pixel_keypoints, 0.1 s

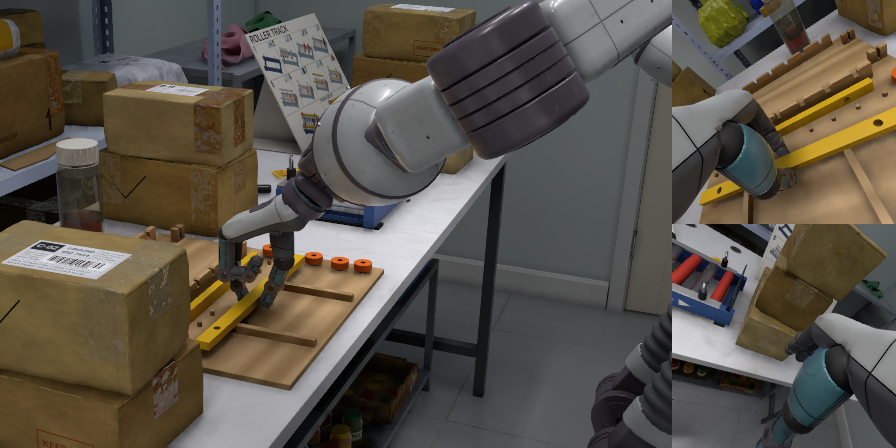R 434 -260 2068, -3 94 34, -80 -23 55, 119, tips 21 -14 152, 30 130 154, 6 130 155. L -120 101 1413, -7 93 36, 97 14 -19, 5, tips 22 -39 153, 24 -75 155, 9 -54 90. Base. Camera 617, 3 -94 -34

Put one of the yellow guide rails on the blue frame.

R706234500t500500500i500500500m500500500 L421473497424589497411586497t501490497i501510498m500500496 B500500500
